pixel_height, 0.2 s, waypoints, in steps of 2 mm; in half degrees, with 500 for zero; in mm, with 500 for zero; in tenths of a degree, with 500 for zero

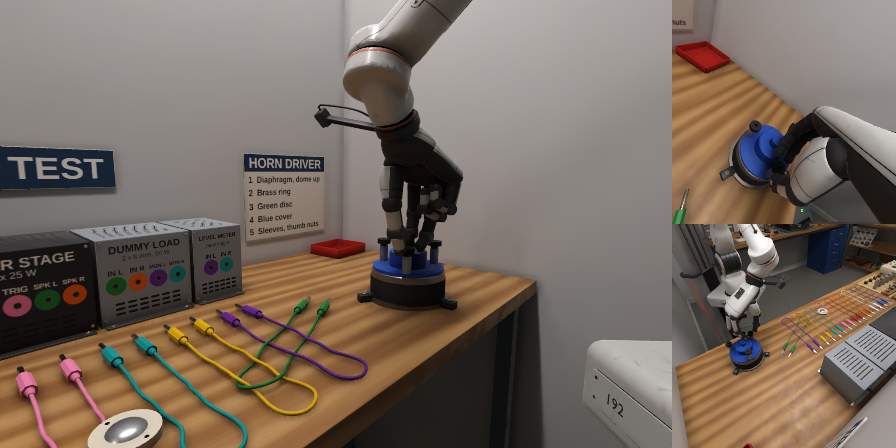R 125 121 634, -1 100 0, 65 0 76, 28, tips 22 42 176, 34 91 177, 9 92 177, -14 58 83, -31 57 75. Base. Camera 1038, 0 14 99, 100 0 0

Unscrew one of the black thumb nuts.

R407242458499606499503t500499501i500501501m500500500r500499508l501499507 B500500500
